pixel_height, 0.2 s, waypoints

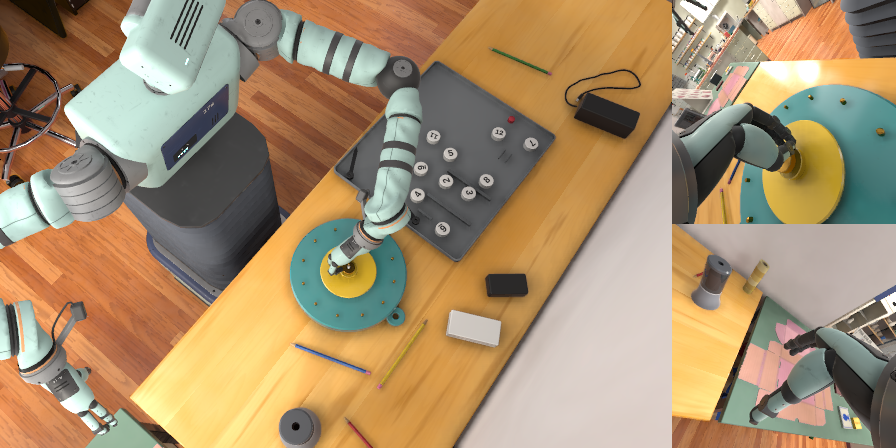R -388 936 83, 1 100 0, 54 -1 -84, 81, tips 13 -10 103, 18 89 104, 3 90 105. L 22 1140 387, 0 100 0, 80 0 59, 0, tips 16 -40 99, 19 -46 103, 5 -50 103. Base. Camera 1198, 1 92 39, 100 -1 0

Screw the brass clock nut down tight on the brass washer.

R098396262500499500500 L343262058500499499501t500486494i498511496m500513495 B500500500
